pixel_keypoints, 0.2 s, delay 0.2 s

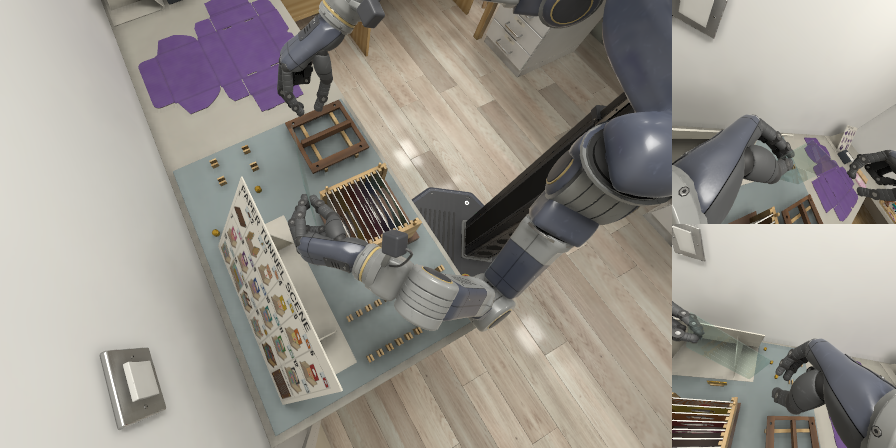R -49 -215 564, 3 60 80, -99 13 -7, 17, tips 15 31 124, 23 63 125, 6 63 125, -10 40 67, -21 39 60. L -45 -36 523, -27 -78 57, 95 -31 2, 0, tips 14 -40 124, 22 -51 125, 6 -52 123, -10 -43 56, -22 -41 51. Base. Camera 813, -1 -33 -94

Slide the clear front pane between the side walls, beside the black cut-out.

R462249520481348515461351517t500500500i500500500m500500500r500500500l501500499 L483517644480440630471443630t505468483i498513495m499508497r500500500l501501501 B500500500
